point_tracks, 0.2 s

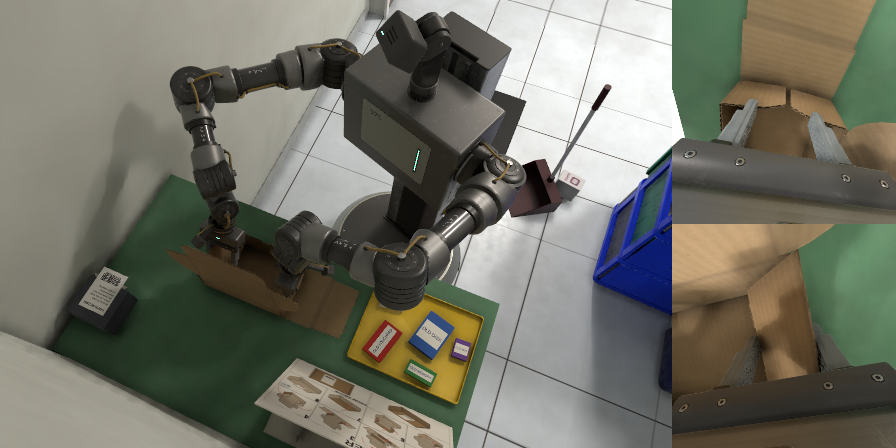R -312 97 1362, -14 72 68, -92 -35 18, 61. L -110 148 1291, -7 40 91, -39 83 -40, 63. Base. Camera 1310, -1 -44 -90
0: (221.2, 227.2, 1.281)
1: (234.8, 263.7, 1.355)
2: (209.0, 253.1, 1.369)
10: (292.8, 264.9, 1.181)
11: (286.1, 293.9, 1.274)
12: (299.5, 266.0, 1.307)
base: (0.000, 0.000, 0.000)

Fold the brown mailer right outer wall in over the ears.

0: (220.8, 227.8, 1.282)
1: (234.3, 264.1, 1.357)
2: (208.8, 253.7, 1.371)
10: (293.2, 266.6, 1.196)
11: (286.9, 295.6, 1.288)
12: (300.5, 267.6, 1.322)
